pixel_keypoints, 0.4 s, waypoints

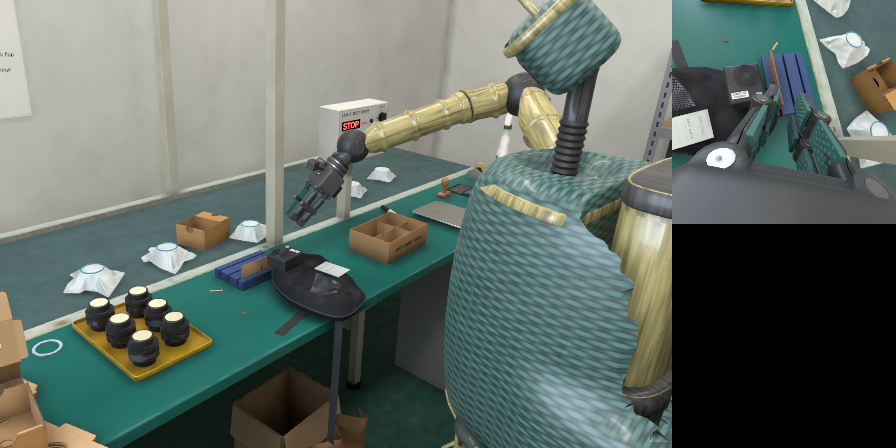R -102 -26 1477, -64 77 1, -41 -36 84, 22. Base. Camera 1462, 4 -92 -38

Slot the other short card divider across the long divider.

R461442493440503482432496478 B500500500
